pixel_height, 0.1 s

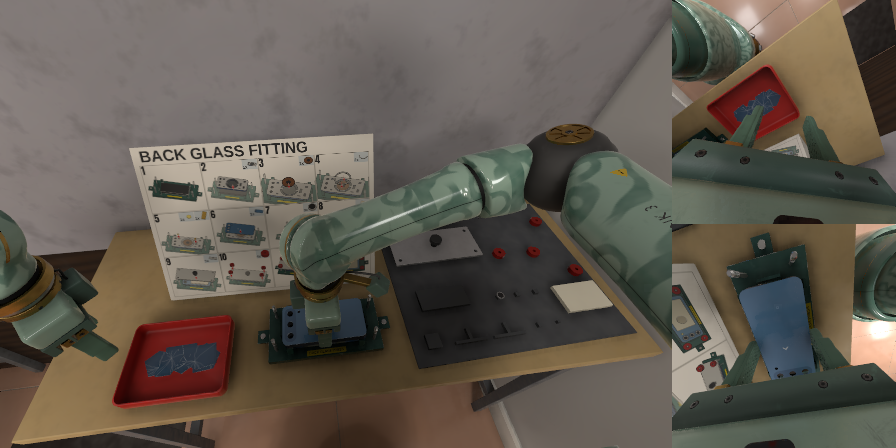R -23 493 211, 0 100 -1, 12 -1 -99, 71. L -347 419 153, 0 100 -1, -79 1 62, 56. Base. Head -7 49. Camera 547, 0 75 66, 100 0 0

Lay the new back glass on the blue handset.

R323318051500500500492 L094335128 B500500500
